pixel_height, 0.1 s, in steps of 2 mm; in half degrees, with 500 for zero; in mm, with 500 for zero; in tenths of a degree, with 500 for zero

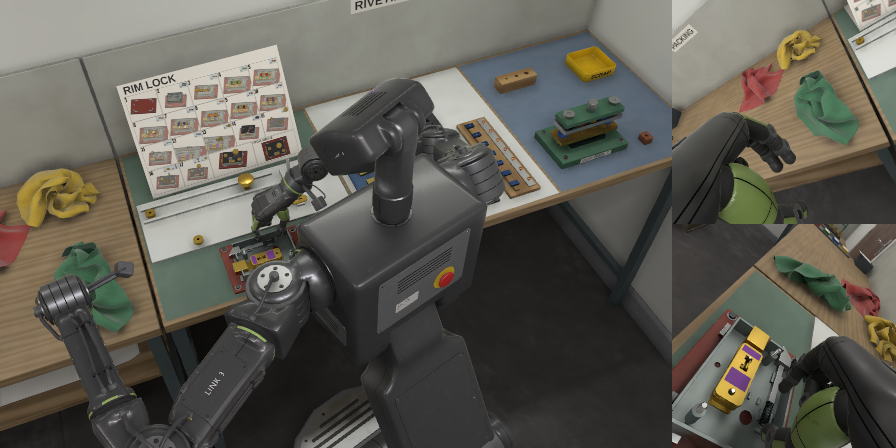R -191 1299 1073, -12 99 -4, -93 -12 -34, 20, tips 15 22 125, 15 71 126, 7 44 68, -10 41 60, -22 39 55. L -481 1069 692, 0 100 1, 60 0 -80, 36, tips 15 -21 125, 24 -72 126, 6 -72 126, -10 -40 66, -22 -39 60. Base. Camera 2169, -2 76 65, 100 2 0

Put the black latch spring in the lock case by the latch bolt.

R268232438500500500499t500500500i500500500m500500502r500498503l500501503 L084317550500500500501i500500500m500500500r500500500l500500500 B500500500
